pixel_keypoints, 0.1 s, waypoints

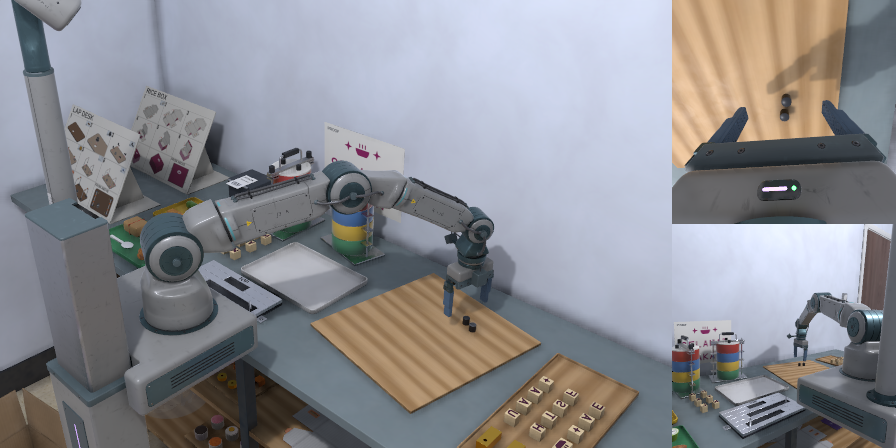R 326 199 1792, -1 88 48, 85 -25 47, 108. Base. Camera 1091, 1 -88 -47

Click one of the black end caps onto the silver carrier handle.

R633562503615631509642615498 B500500500
